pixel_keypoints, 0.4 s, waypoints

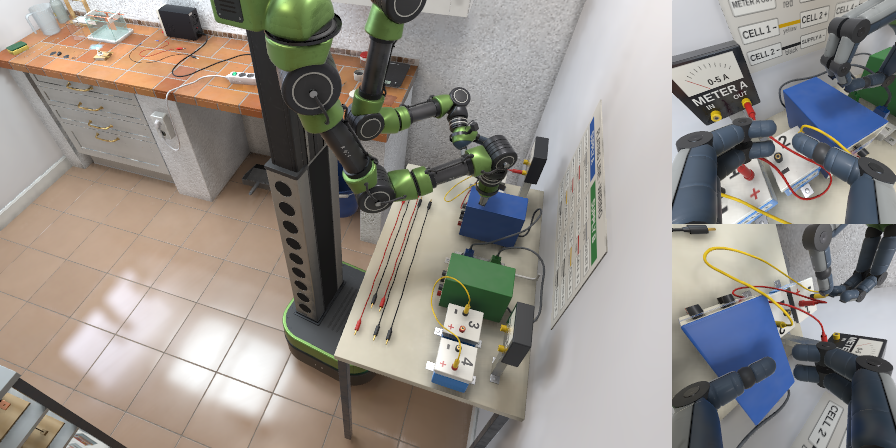R 489 -117 1360, 40 2 92, 40 -91 -15, 15, tips 0 -16 129, 12 16 131, -12 16 131. L 500 -203 1431, 65 75 -11, -75 62 -22, 15, tips 0 16 129, 12 -16 131, -12 -16 131. Base. Camera 1180, -4 -65 -76

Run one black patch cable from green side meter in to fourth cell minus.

R609479490614498488623483486t500499500i500500500m500500500 L624379444634434476646424469t500500500i500500500m500500500 B500500500
